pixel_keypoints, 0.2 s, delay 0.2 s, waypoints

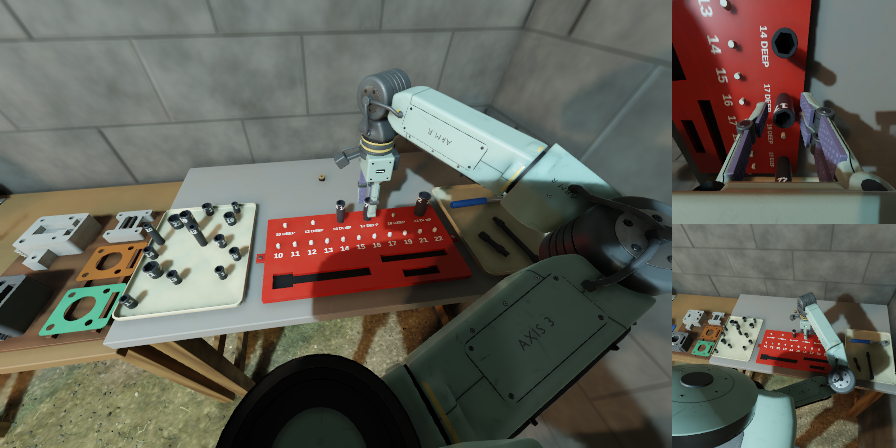R 81 -51 586, 0 69 73, -13 -72 68, 41. Base. Camera 459, 0 -69 -73

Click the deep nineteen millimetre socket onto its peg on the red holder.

R536390468533470473527446474 B500500500
